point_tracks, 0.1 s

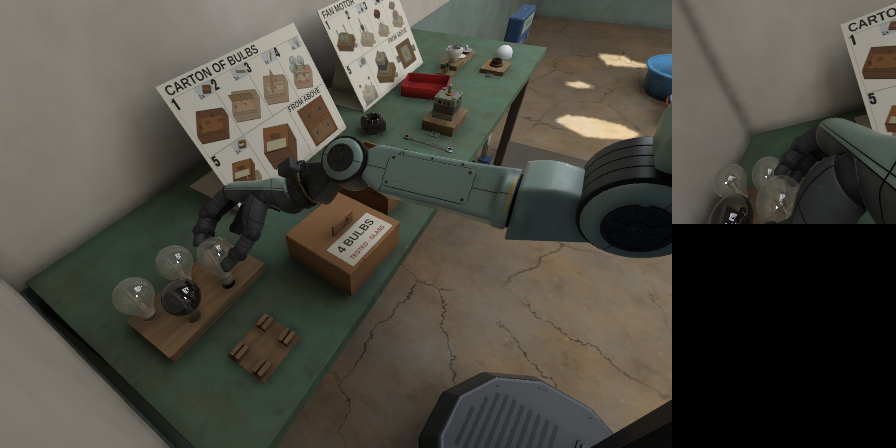R -198 41 594, -54 84 2, -71 -47 53, 52, tips 20 19 149, 31 88 150, 8 91 150, -13 49 71. Camera 546, -6 -70 -71
0: (254.0, 186.7, 0.591)
1: (227.5, 259.0, 0.575)
2: (204.5, 237.3, 0.613)
3: (0.020, 0.019, 0.149)
4: (0.031, 0.088, 0.150)
5: (0.008, 0.091, 0.150)
6: (-0.013, 0.049, 0.071)

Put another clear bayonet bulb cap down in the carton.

0: (251.4, 178.1, 0.578)
1: (221.8, 249.6, 0.565)
2: (203.1, 232.3, 0.595)
3: (0.020, 0.033, 0.147)
4: (0.030, 0.083, 0.149)
5: (0.008, 0.082, 0.148)
6: (-0.013, 0.050, 0.069)
